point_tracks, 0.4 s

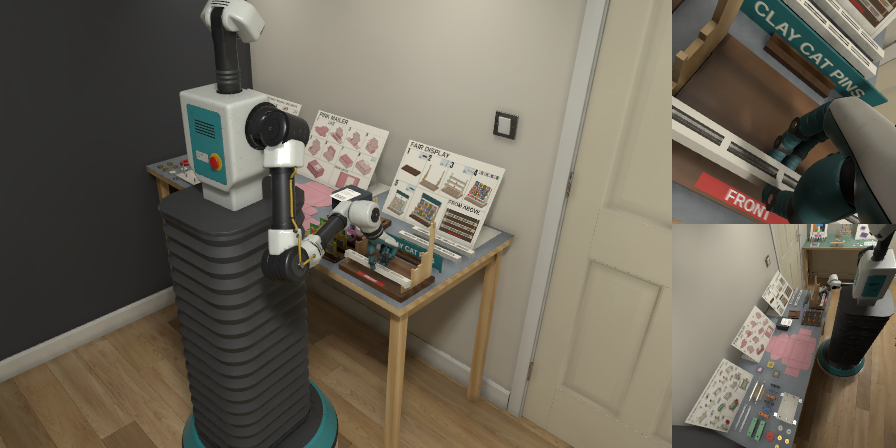R 130 128 1765, -10 93 36, 72 -18 67, 17, tips 15 30 124, 24 61 126, 7 62 125, -10 43 56, -22 42 51. Base. Camera 1798, 0 -88 -47
0: (381.3, 228.5, 1.722)
1: (372.3, 265.2, 1.753)
2: (380.3, 262.5, 1.778)
3: (0.015, 0.030, 0.124)
4: (0.024, 0.061, 0.126)
5: (0.007, 0.062, 0.125)
6: (-0.010, 0.043, 0.056)
7: (-0.022, 0.042, 0.051)
base: (0.000, 0.000, 0.000)

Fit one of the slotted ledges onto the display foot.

0: (378.5, 230.6, 1.713)
1: (374.3, 265.9, 1.759)
2: (379.2, 263.5, 1.773)
3: (0.017, 0.045, 0.120)
4: (0.023, 0.053, 0.123)
5: (0.006, 0.055, 0.122)
7: (-0.021, 0.041, 0.052)
